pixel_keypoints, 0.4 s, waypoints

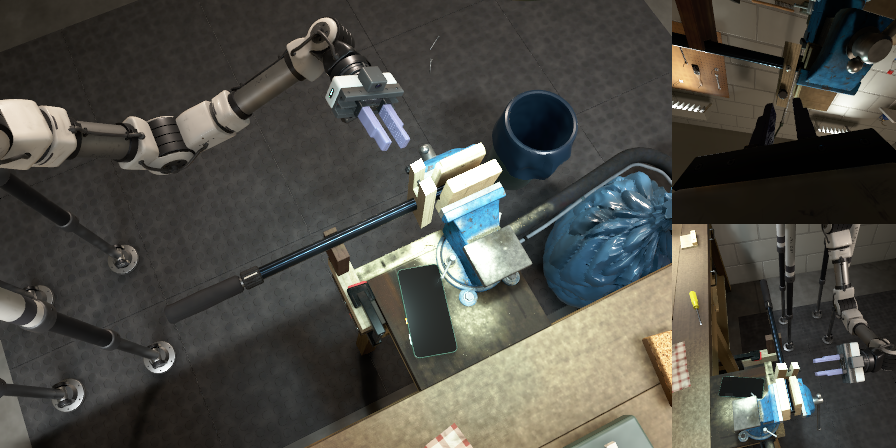R 86 -128 890, 43 80 -43, 85 -19 50, 25. Camera 955, 0 -31 -95

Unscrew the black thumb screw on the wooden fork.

R524299493546395512571369476
